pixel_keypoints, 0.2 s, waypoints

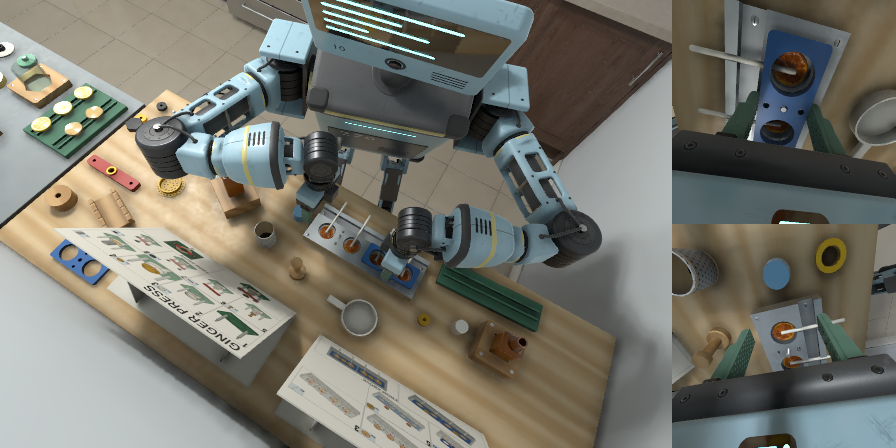R -48 -45 894, -9 44 89, 52 -75 42, 76. L 140 102 900, -8 44 90, -51 75 -41, 57. Base. Camera 888, 8 -44 -89

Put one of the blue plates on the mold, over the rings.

L565533506548577508560544503 B500500500
